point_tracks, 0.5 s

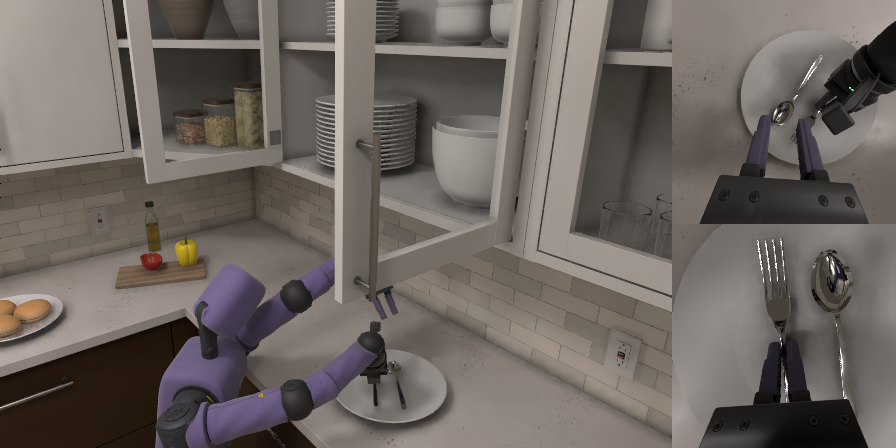R 99 397 1348, 10 65 75, 100 -7 -7, 6. L 138 233 1373, 39 90 -19, -85 27 -45, 25. Camera 878, 0 -94 -34
0: (371.2, 355.4, 1.258)
1: (368.3, 376.8, 1.349)
2: (378.3, 376.3, 1.347)
10: (368.8, 269.5, 1.396)
11: (380.3, 314.4, 1.362)
12: (394.2, 308.4, 1.383)

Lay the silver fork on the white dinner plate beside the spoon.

0: (371.5, 357.2, 1.260)
1: (369.7, 378.5, 1.351)
2: (377.4, 378.1, 1.350)
10: (368.9, 269.6, 1.396)
11: (380.3, 314.5, 1.362)
12: (394.2, 308.4, 1.383)
